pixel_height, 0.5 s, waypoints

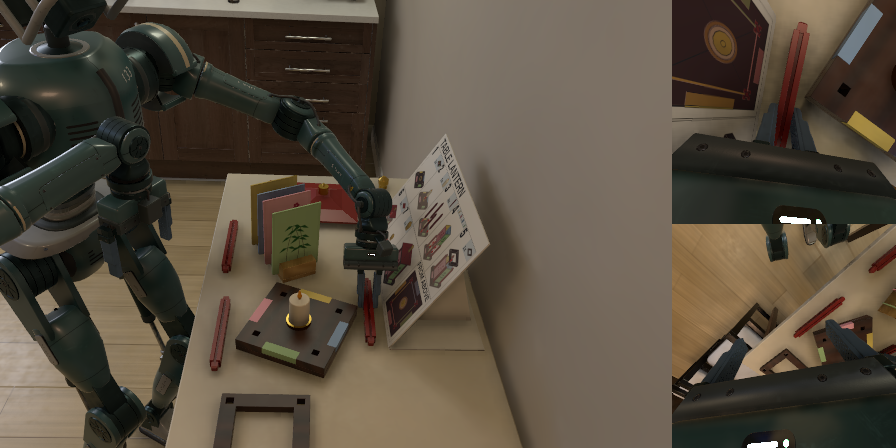R -298 657 837, 0 100 0, 48 0 88, 110. L 112 879 976, 0 90 -43, -100 -1 -1, 19. Base. Camera 895, 3 57 82, 100 -5 0

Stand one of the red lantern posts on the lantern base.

R141249239 L368291043499498502481 B500500500
